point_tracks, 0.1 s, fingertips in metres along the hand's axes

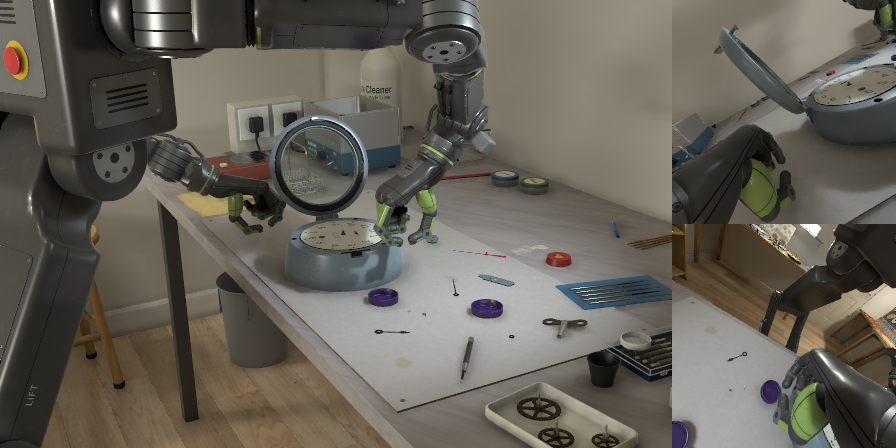R 107 36 1300, 2 97 26, -94 11 -32, 1, tips 17 35 107, 18 59 108, 6 43 75, -10 40 66, -22 39 60. L -129 13 1585, 40 89 22, -86 45 -23, 3, tips 17 -34 107, 18 -60 107, 6 -43 74, -10 -40 66, -21 -39 59. Base. Camera 554, -4 -94 -33
0: (403.8, 169.9, 1.270)
1: (410.2, 245.3, 1.304)
2: (397.8, 246.9, 1.297)
3 thumb: (0.017, 0.035, 0.107)
4 index: (0.018, 0.059, 0.108)
5 middle: (0.006, 0.043, 0.075)
6 ring: (-0.010, 0.040, 0.066)
7 little: (-0.022, 0.039, 0.060)
10: (239.4, 172.5, 1.558)
11: (261.3, 232.5, 1.582)
12: (271.9, 227.1, 1.588)
13 thumb: (0.017, -0.034, 0.107)
14 index: (0.018, -0.060, 0.107)
15 middle: (0.006, -0.043, 0.074)
16 ring: (-0.010, -0.040, 0.066)
17 little: (-0.021, -0.039, 0.059)
base: (0.000, 0.000, 0.000)

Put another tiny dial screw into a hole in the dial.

0: (414.4, 180.2, 1.240)
1: (422.7, 258.0, 1.268)
2: (409.6, 259.7, 1.262)
7 little: (-0.021, 0.039, 0.060)
10: (239.5, 172.5, 1.559)
11: (261.2, 232.6, 1.583)
12: (271.9, 227.2, 1.588)
15 middle: (0.006, -0.043, 0.073)
